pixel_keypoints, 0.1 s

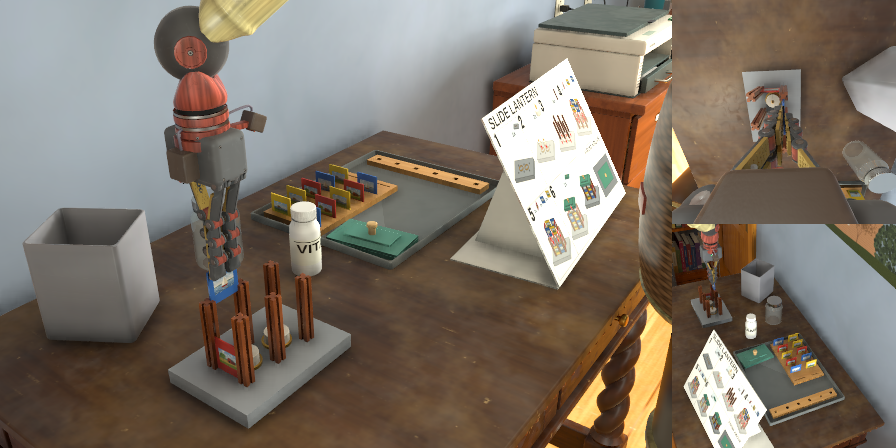R -150 47 923, 4 89 45, -78 -26 57, 2. Base. Camera 629, -3 -89 -45

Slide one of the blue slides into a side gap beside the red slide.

R374438506390567507380561504 B500500500
